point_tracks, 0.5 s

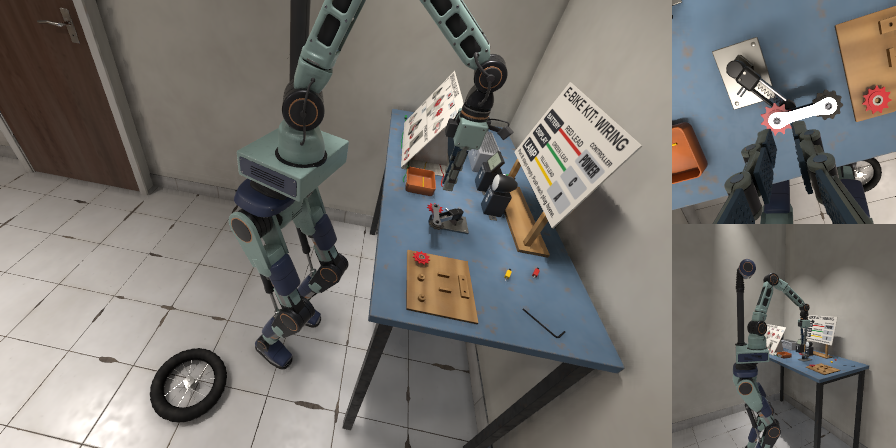R 309 -118 907, -9 74 66, -20 64 -74, 20. Base. Camera 662, 11 -74 -66
0: (463.5, 139.6, 0.827)
1: (447.9, 175.8, 0.921)
2: (448.7, 183.7, 0.892)
base: (0.000, 0.000, 0.000)

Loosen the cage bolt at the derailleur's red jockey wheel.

0: (458.5, 147.9, 0.855)
1: (443.2, 182.5, 0.949)
2: (444.1, 190.3, 0.918)
